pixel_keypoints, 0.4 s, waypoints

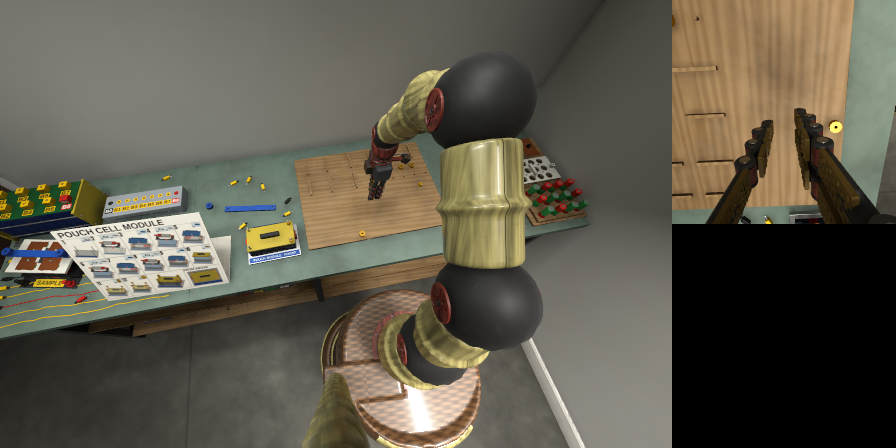R 136 -120 944, -1 46 89, 20 87 -44, 25. Camera 943, 0 -45 -89

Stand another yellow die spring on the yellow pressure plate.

R575405574564429565568443567
